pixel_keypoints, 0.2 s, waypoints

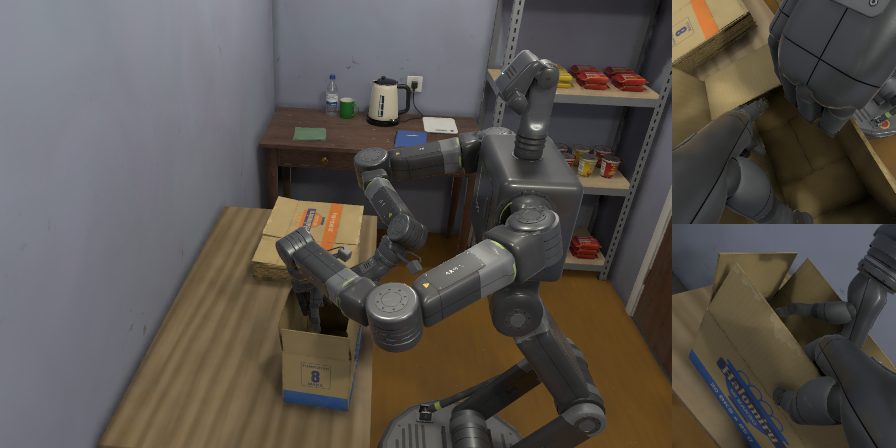R 61 207 1329, -3 87 50, -97 10 -23, 0, tips 17 50 122, 21 65 124, 4 57 126, -12 54 120, -27 61 109. L -37 233 1313, 11 99 8, -11 9 -99, 96, tips 15 1 124, 27 -144 97, 4 -153 102, -13 -95 122, -27 -95 107. Base. Camera 1042, 3 -86 -51

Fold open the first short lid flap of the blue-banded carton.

R527566500528626500520628500t496526484i500491497m501474482r500500500l500500500 L479548494481632494487613494i500498498m500499499r500499500l500499500 B500500500
